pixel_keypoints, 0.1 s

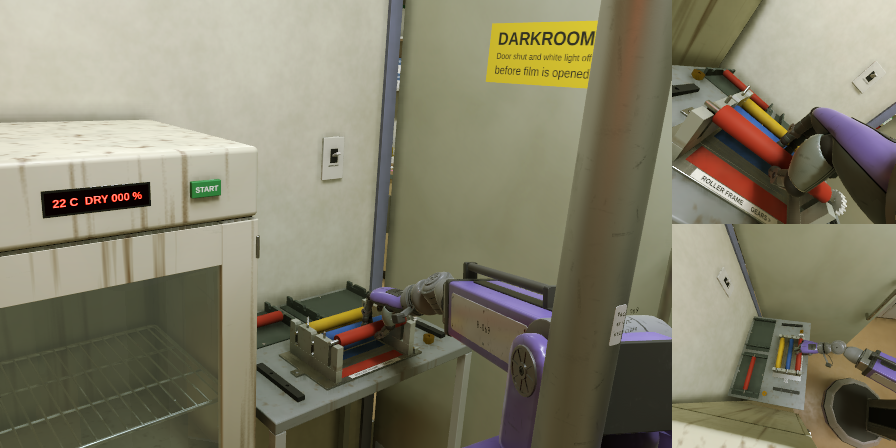R 80 230 1301, -26 79 55, -58 -59 57, 22, tips 15 26 122, 23 63 123, 6 63 123, -8 29 65, -16 31 56. Base. Camera 652, 5 -96 -26

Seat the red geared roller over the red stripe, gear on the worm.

R551606503537670506530657500t502522493i499490497m500490495r500500499l500500502
